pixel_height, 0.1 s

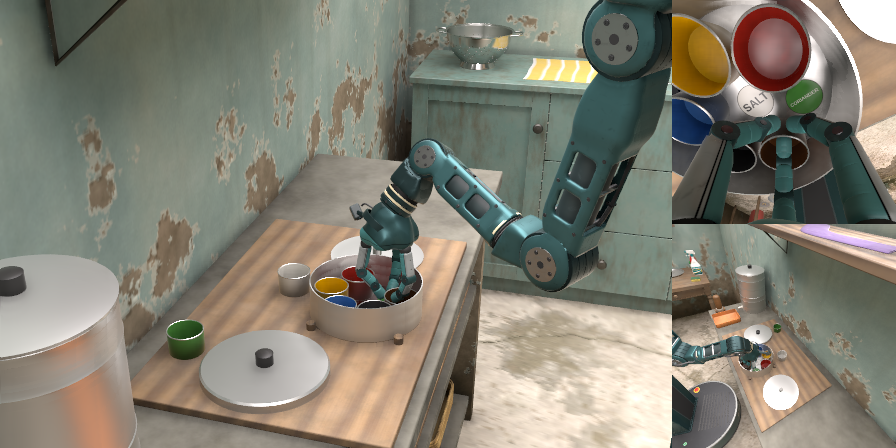R 85 703 1237, 1 100 -4, 99 0 12, 12, tips 0 -13 151, 10 6 151, -15 9 152. Base. Camera 758, 0 42 91, 100 1 0

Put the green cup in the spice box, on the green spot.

R388290055500500500504t500497501i503501501m501499501 B500500500
